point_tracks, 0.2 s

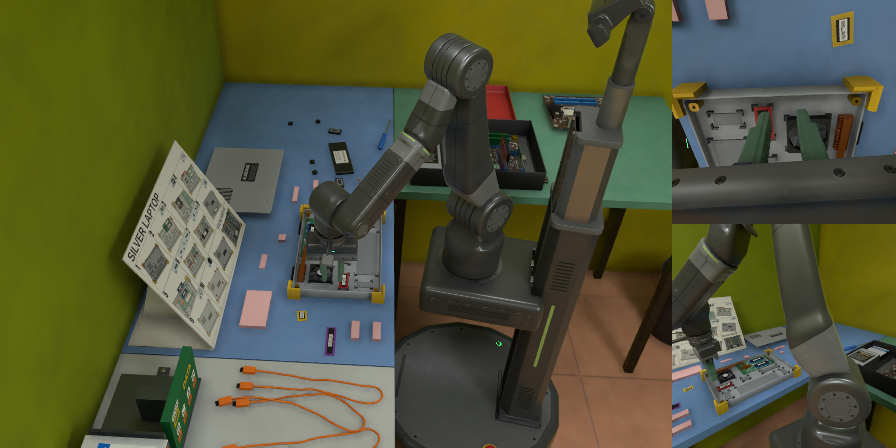R -9 117 1548, 0 71 70, -100 -1 1, 25. Base. Camera 1151, 0 -76 -65
0: (330.9, 237.5, 1.463)
1: (341.0, 274.1, 1.548)
2: (321.3, 273.9, 1.548)
base: (0.000, 0.000, 0.000)

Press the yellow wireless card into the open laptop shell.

0: (314.8, 253.0, 1.429)
1: (327.7, 284.8, 1.523)
2: (303.6, 285.7, 1.521)
